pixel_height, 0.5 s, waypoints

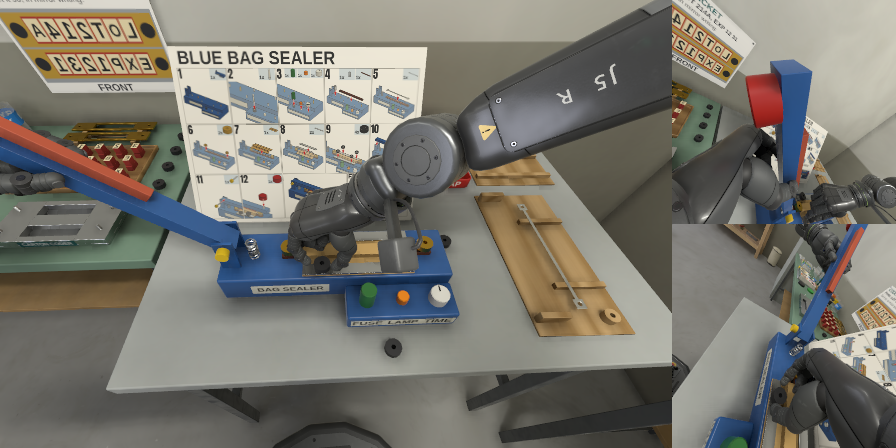R -16 358 225, 0 100 0, -98 0 20, 16, tips 15 25 124, 15 69 125, 7 43 74, -10 40 66, -22 39 60. L -291 203 246, 98 17 4, 4 0 -100, 16, tips 15 -25 124, 15 -66 126, 6 -45 62, -10 -43 55, -22 -41 51. Base. Head -4 40. Camera 446, 1 77 64, 100 -1 0

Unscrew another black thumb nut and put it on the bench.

R320261087500450500494t500503500i500495500m500500500r500500500l500500500 L060164243499500501485t503485496i502516496m500500500r500500500l501501501 B500500500 E502499
